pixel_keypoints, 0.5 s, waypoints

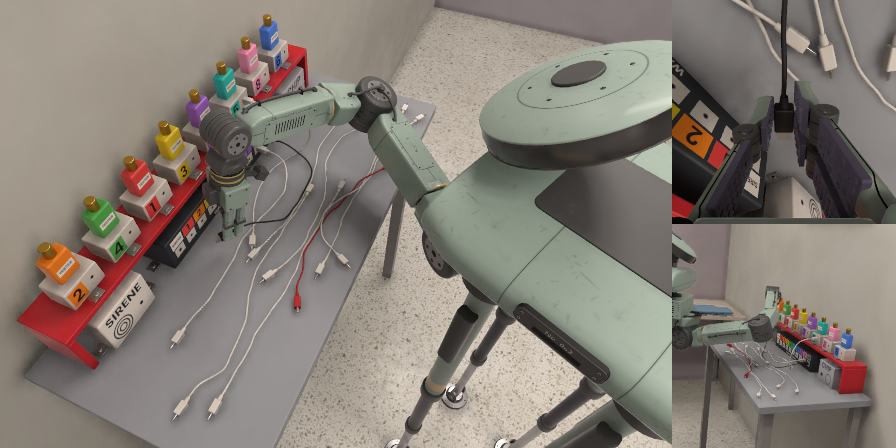R -225 6 1016, -13 66 74, 58 66 -49, 16. Base. Camera 894, 0 -60 -80

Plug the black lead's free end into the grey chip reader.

R456356594451411587453420594 B500500500
